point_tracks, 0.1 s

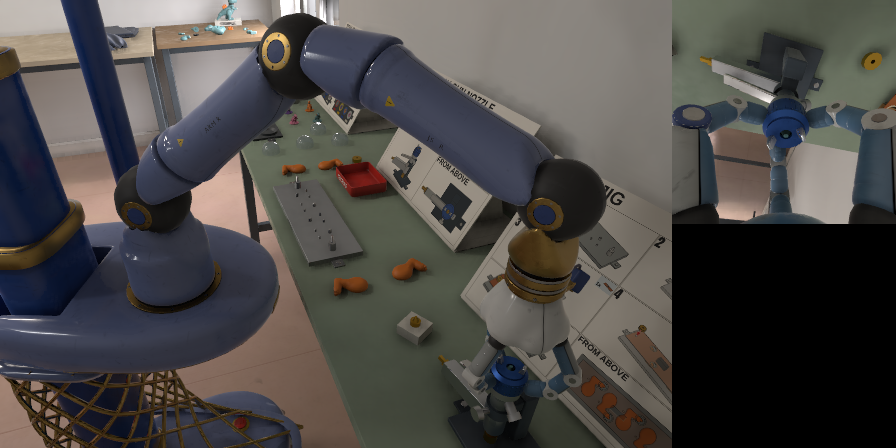R 203 187 566, 0 83 55, 6 55 -83, 36, tips 0 -25 132, 21 19 132, -23 6 132. Base. Camera 605, -1 -83 -55
0: (526.2, 304.8, 0.499)
1: (495.8, 359.8, 0.589)
2: (512.8, 398.3, 0.542)
3: (0.000, -0.025, 0.132)
4: (0.021, 0.019, 0.132)
5: (-0.023, 0.006, 0.132)
base: (0.000, 0.000, 0.000)

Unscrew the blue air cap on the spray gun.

0: (527.9, 304.4, 0.499)
1: (492.4, 365.5, 0.581)
2: (519.2, 389.8, 0.551)
3: (0.000, -0.007, 0.121)
4: (0.000, -0.004, 0.113)
5: (0.007, 0.001, 0.111)
